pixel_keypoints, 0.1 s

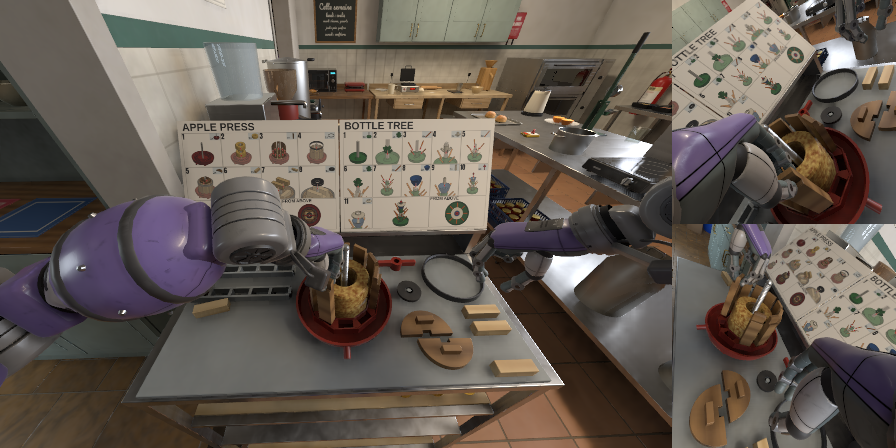R 280 97 395, 0 79 61, -73 -42 54, 22, tips 15 28 124, 24 65 125, 6 65 125, -10 40 66. L -19 102 408, 0 79 61, -53 52 -67, 5, tips 16 -36 124, 23 -56 125, 7 -56 125, -10 -42 56. Base. Head -12 38. Camera 517, 0 -79 -61

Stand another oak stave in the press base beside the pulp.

R693501500668590504646572496t500500500i500500500m500499500r500500499 L490509493487588505492577495t502481493i499509497m499509496r500500501 B500500500 E500500
